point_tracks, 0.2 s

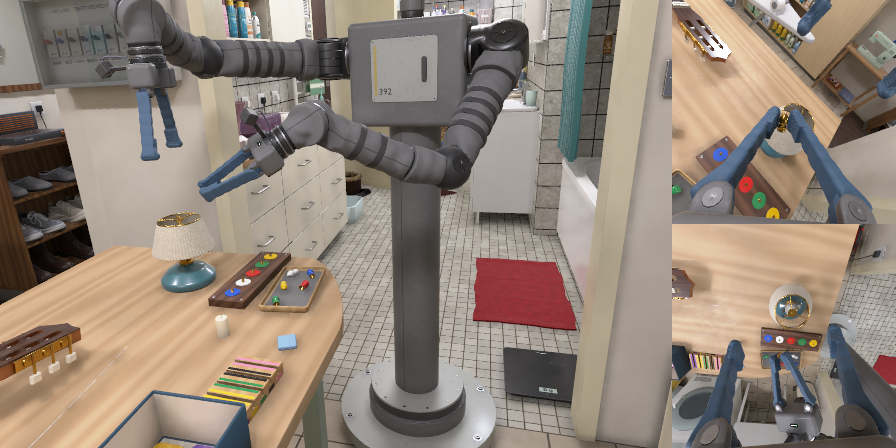R -349 -153 960, 6 94 33, 0 -33 94, 124. L -260 -70 965, -84 54 3, -33 -56 76, 13. Camera 453, -6 -94 -32
0: (150.4, 85.1, 0.920)
1: (148.4, 153.8, 0.892)
2: (173.2, 141.0, 1.028)
10: (256.4, 156.6, 0.961)
11: (205.9, 184.7, 0.978)
12: (207.8, 192.8, 0.953)

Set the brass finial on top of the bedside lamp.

10: (248.6, 167.1, 0.984)
11: (194.6, 186.3, 0.991)
12: (194.3, 190.9, 0.974)
